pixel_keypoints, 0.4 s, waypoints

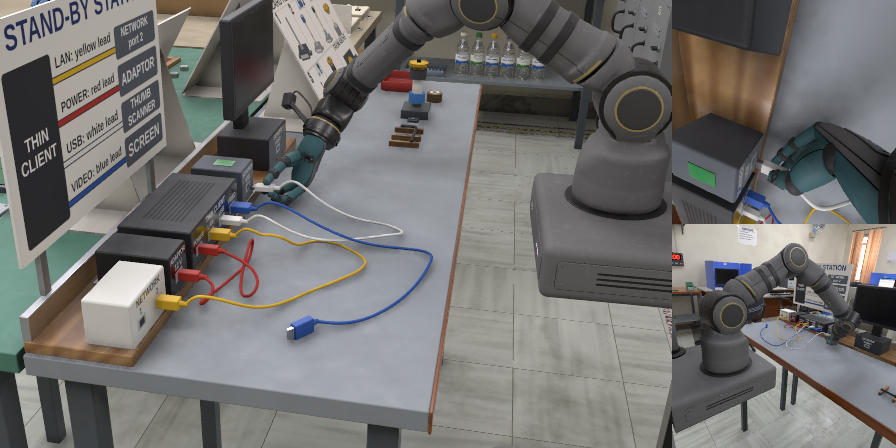R -107 -60 1321, -66 40 -63, 9 88 46, 5, tips 13 29 104, 18 46 105, 3 47 106. Base. Camera 552, 2 -90 -43

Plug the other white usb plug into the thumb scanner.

R480403501429434501430450500t501511497i499492497m500496498
